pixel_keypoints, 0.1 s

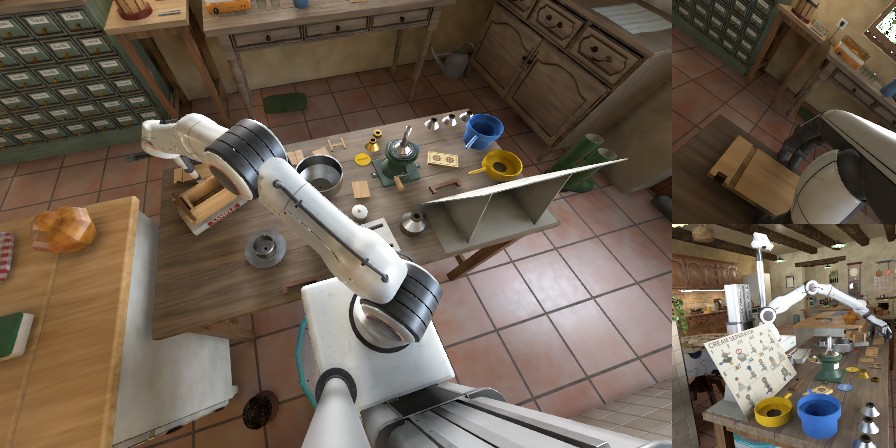R -513 -206 926, -2 47 88, -29 -85 45, 80, tips 21 15 177, 33 117 178, 9 117 178, -14 57 94, -31 56 85. Base. Camera 739, 0 -47 -88

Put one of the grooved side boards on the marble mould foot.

R347383506365432508364405503t500504500i500497500m500497500r500500500l500500500 B500500500
